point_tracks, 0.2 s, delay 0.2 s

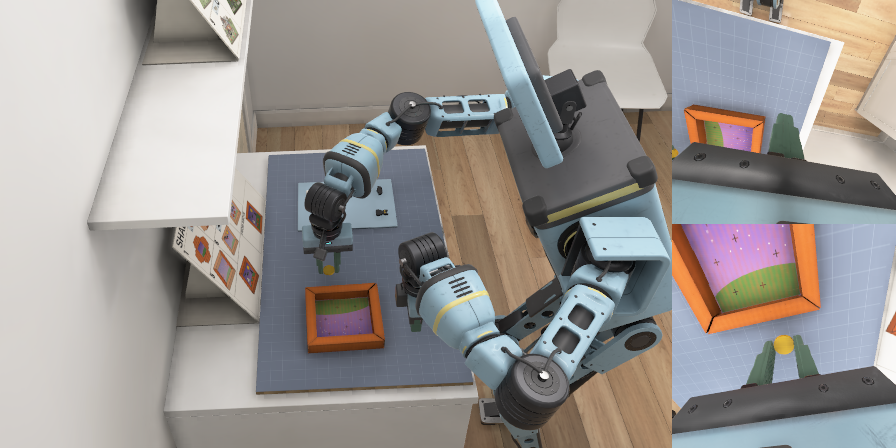R -17 101 1633, 2 71 70, -100 7 -4, 27. L 164 207 1425, 2 72 69, 3 69 -72, 0. Base. Camera 1279, -2 -72 -70
0: (326.1, 230.0, 1.549)
1: (337.6, 265.4, 1.633)
2: (317.8, 266.8, 1.632)
10: (418.6, 285.4, 1.342)
11: (415.5, 327.8, 1.418)
12: (414.4, 320.0, 1.433)
base: (0.000, 0.000, 0.000)

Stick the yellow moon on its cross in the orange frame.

0: (325.6, 230.5, 1.548)
1: (336.1, 266.2, 1.632)
2: (318.1, 267.2, 1.631)
10: (418.7, 285.2, 1.342)
11: (415.5, 327.6, 1.418)
12: (414.5, 319.8, 1.433)
